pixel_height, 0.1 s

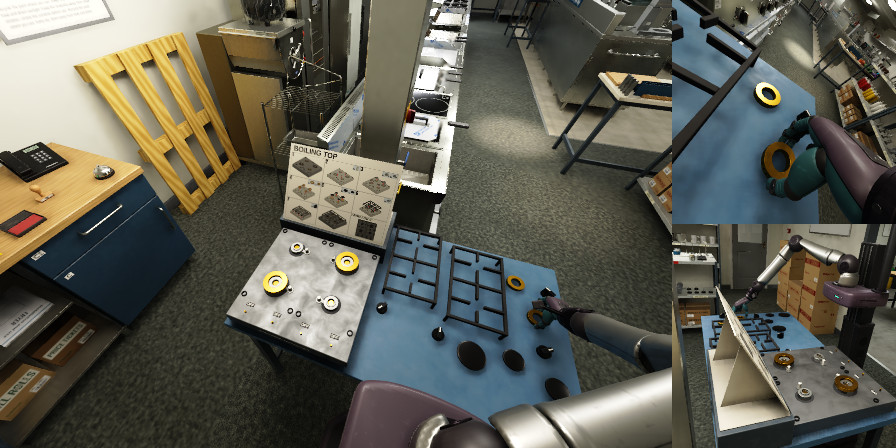R 688 870 348, 0 100 0, 50 0 87, 53, tips 15 11 125, 23 79 125, 6 80 125, -10 40 64, -22 39 58. Base. Camera 886, 0 75 66, 100 0 0

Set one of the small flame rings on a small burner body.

R538316016500500500484t501528495i499486498m500486497r500500497l501501498 B500500500
